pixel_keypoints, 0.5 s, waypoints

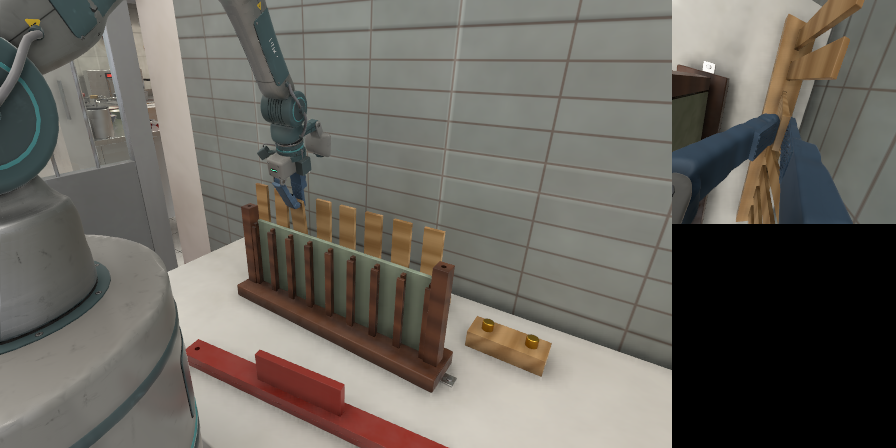R -95 -55 976, 5 77 64, 59 -54 60, 8. Base. Camera 534, 0 -92 -40

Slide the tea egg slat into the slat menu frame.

R453363460456434464460429461 B500500500
